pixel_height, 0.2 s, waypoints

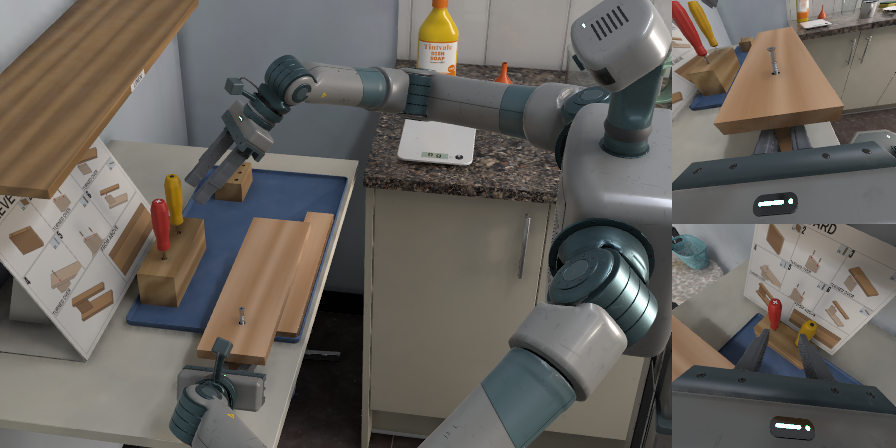R -254 939 1493, -66 71 -24, -34 0 94, 54. L -157 1106 1215, 15 41 90, 99 0 -17, 18. Base. Camera 1136, 0 56 83, 100 0 0

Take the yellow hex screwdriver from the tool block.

R190171202500499500500 L243360029500500500482 B500499500
